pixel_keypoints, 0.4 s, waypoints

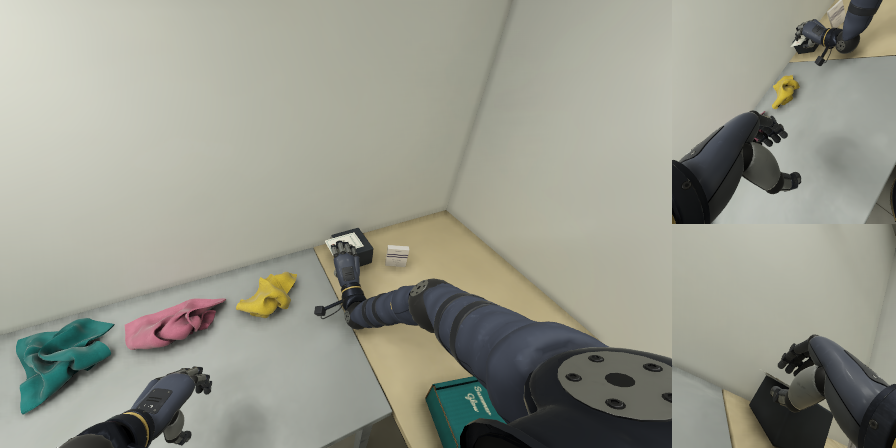R -1 99 915, -20 -29 94, -8 -95 -31, 29, tips 15 25 124, 21 69 125, 4 69 125, -13 70 122, -28 71 110. L -259 344 513, 1 72 70, -10 69 -71, 57, tips 15 -10 124, 21 -83 125, 4 -83 125, -12 -83 122, -27 -85 109. Base. Head -28 40. Camera 744, 0 -77 -64

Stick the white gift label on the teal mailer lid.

R507564507499550506498530506t500501500i500500500l500501500 L332747500350812504367743496t500500500i500500500m500500500r500500500 B500500500
